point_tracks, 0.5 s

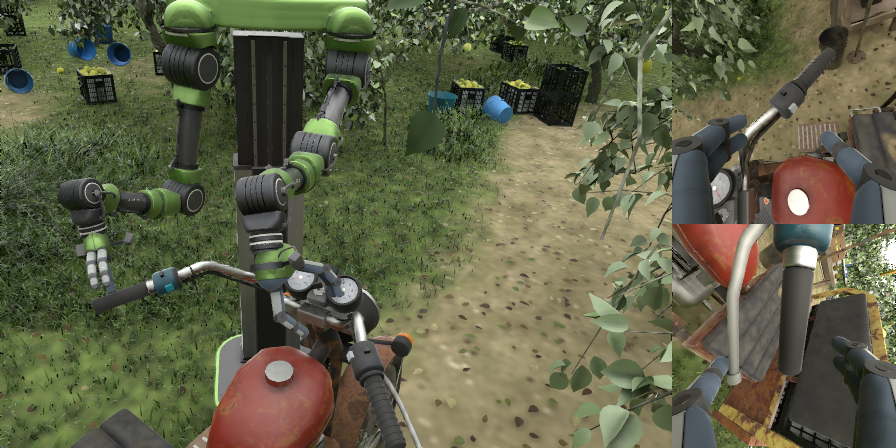R -523 153 1115, 37 84 -39, 16 -47 -87, 114, tips 0 -70 145, 12 60 148, -12 63 148. L -33 158 900, 64 73 25, -60 67 -44, 80, tips 0 49 146, 12 -48 147, -12 -48 147. Camera 1818, 6 -87 -49
0: (96.7, 244.8, 1.162)
1: (113.0, 299.7, 1.173)
2: (98.6, 279.0, 1.057)
3: (0.000, -0.070, 0.145)
4: (0.012, 0.060, 0.148)
5: (-0.012, 0.063, 0.148)
10: (273.8, 262.5, 0.870)
11: (300.4, 329.4, 0.878)
12: (333.6, 288.8, 0.921)
13: (0.000, 0.049, 0.146)
14: (0.012, -0.048, 0.147)
15: (-0.012, -0.048, 0.147)

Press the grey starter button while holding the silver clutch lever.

0: (96.5, 245.5, 1.165)
1: (112.9, 300.9, 1.177)
2: (97.8, 278.3, 1.056)
4: (0.012, 0.068, 0.147)
5: (-0.012, 0.068, 0.147)
10: (272.0, 262.3, 0.870)
11: (298.6, 329.2, 0.878)
12: (332.0, 288.6, 0.921)
14: (0.012, -0.048, 0.146)
15: (-0.012, -0.048, 0.146)
